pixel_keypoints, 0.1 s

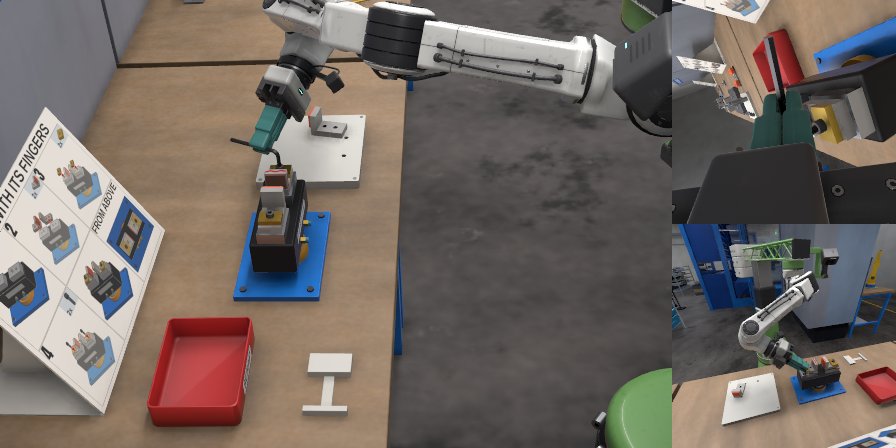R -123 -132 1689, -39 88 -26, 30 40 87, 6. Base. Camera 1117, -8 -78 -62

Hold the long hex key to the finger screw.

R456290500423376502428384499 B500500500
